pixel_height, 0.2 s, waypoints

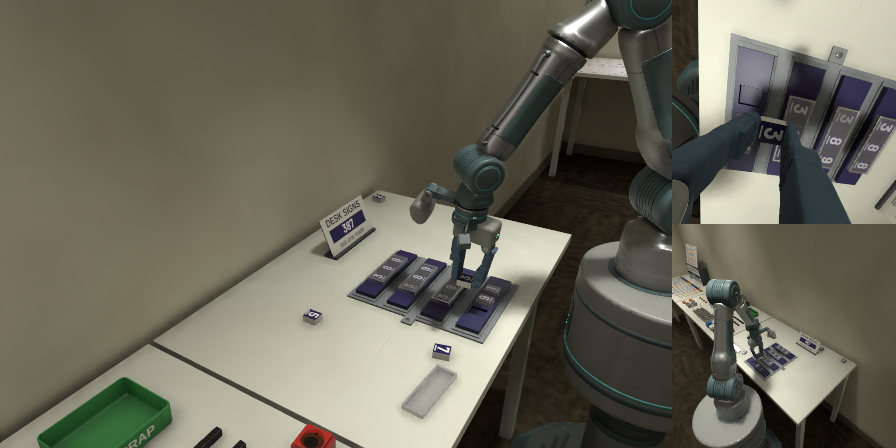R 256 602 981, -3 99 11, -81 -9 59, 30. Base. Camera 678, 0 44 90, 100 1 0

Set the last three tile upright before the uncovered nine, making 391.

R469290057499494498490 B500500500
